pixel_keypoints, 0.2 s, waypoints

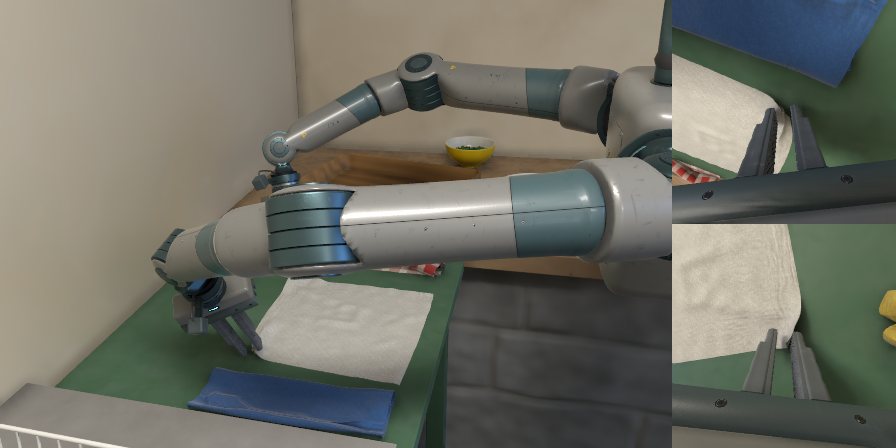R -75 95 1469, 18 98 5, -74 10 67, 18. L -154 214 1212, 30 63 72, -93 36 7, 18. Base. Camera 694, -4 -92 -39

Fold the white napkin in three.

R457444497471526501456527497 L376594463393654470414649466 B500500500
